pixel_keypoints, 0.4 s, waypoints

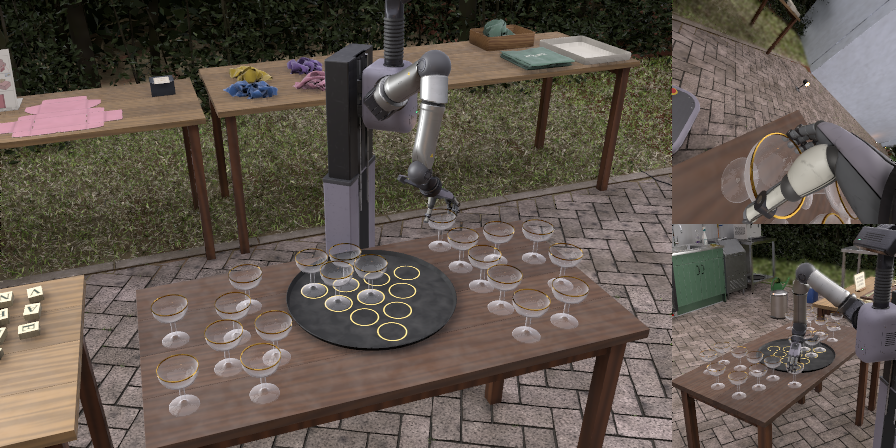R 318 -26 2003, 3 88 48, 83 -29 47, 81, tips 12 -14 102, 18 83 105, 3 84 105, -11 84 102. Base. Camera 1055, -3 -88 -48

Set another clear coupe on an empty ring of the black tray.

R604433500591492502612480498t500532505i499485502m500494500r500495500 B500500500
